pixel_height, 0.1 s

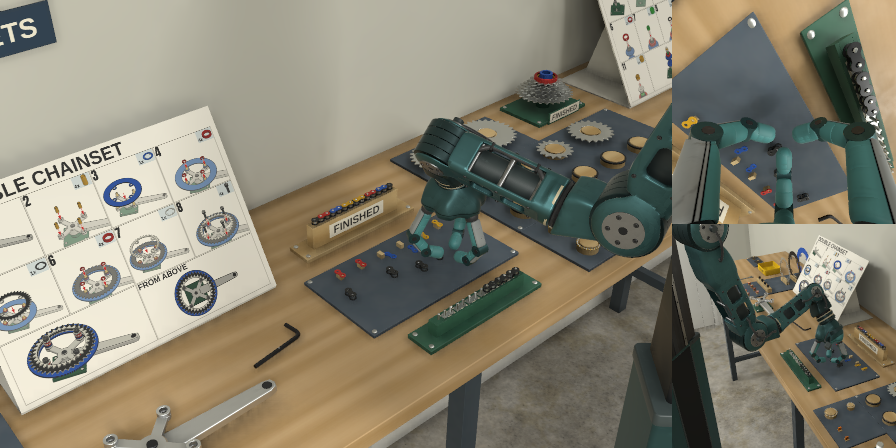R 157 814 1103, 0 100 -1, -38 -1 -92, 22, tips 0 -20 137, 17 10 137, -17 10 137. Base. Camera 843, -2 56 83, 100 3 0

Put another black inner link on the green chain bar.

R437249021501536500501t500500500i500500500m500500500 B500500500
